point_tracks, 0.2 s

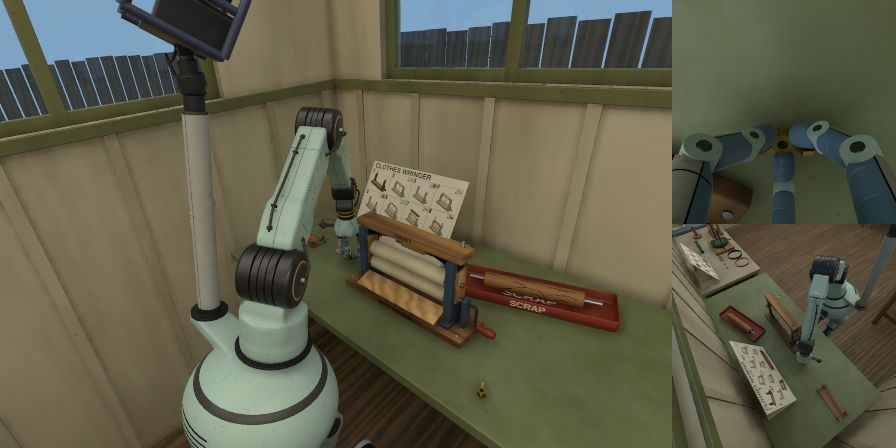R 48 109 1348, 9 89 44, 71 -37 60, 14, tips 0 -15 146, 12 6 146, -13 8 147. Base. Camera 740, -8 -89 -45
0: (346.1, 223.5, 1.295)
1: (345.3, 255.5, 1.338)
2: (351.8, 251.6, 1.358)
3: (0.000, -0.015, 0.146)
4: (0.012, 0.006, 0.146)
5: (-0.013, 0.008, 0.147)
base: (0.000, 0.000, 0.000)

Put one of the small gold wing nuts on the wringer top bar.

0: (347.0, 215.3, 1.272)
1: (347.5, 247.3, 1.319)
2: (351.4, 245.0, 1.331)
3: (0.000, -0.008, 0.143)
4: (0.003, 0.002, 0.142)
5: (-0.002, 0.001, 0.141)
